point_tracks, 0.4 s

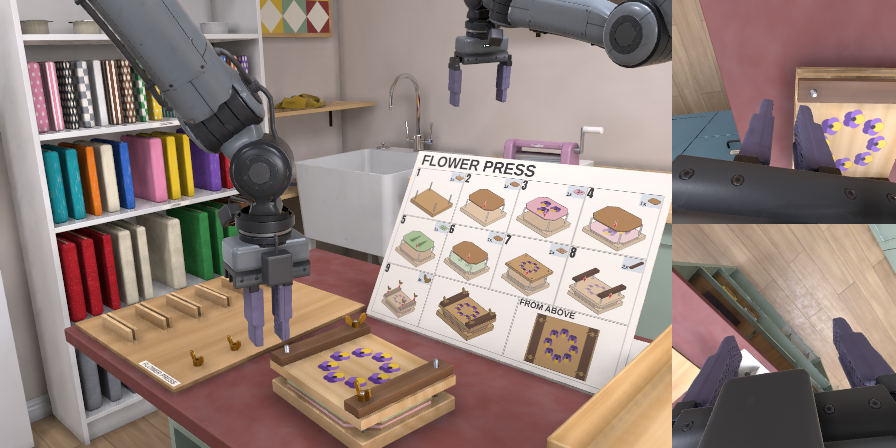R 294 -262 1267, 3 91 41, 97 -13 21, 94. L -84 133 765, 0 96 29, 89 -13 44, 24. Base. Camera 1286, -4 -97 -26
0: (481.1, 36.3, 1.217)
1: (451.6, 98.8, 1.255)
2: (502.2, 94.1, 1.279)
10: (264.6, 238.3, 0.731)
11: (284.0, 326.0, 0.775)
12: (251.3, 333.2, 0.756)
base: (0.000, 0.000, 0.000)

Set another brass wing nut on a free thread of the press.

10: (214.8, 235.3, 0.793)
11: (235.3, 315.9, 0.839)
12: (206.1, 324.6, 0.814)
